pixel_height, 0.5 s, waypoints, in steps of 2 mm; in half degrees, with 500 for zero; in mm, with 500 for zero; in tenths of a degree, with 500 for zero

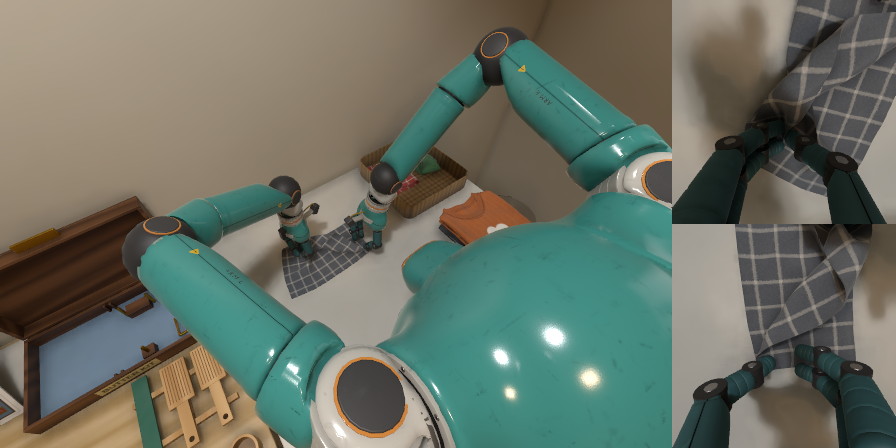R 20 726 499, -23 97 -3, -53 -10 84, 20, tips 0 -18 144, 12 20 146, -12 19 146. L -149 724 470, 0 100 0, 70 0 -72, 0, tips 0 9 147, 12 -7 148, -12 -6 148. Base. Camera 1545, -6 79 61, 100 8 0

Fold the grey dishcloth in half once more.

R362240409500500500503t500497501i500500499m500500500 L298249421500501500501t500480490i500514493m500516492 B500500500
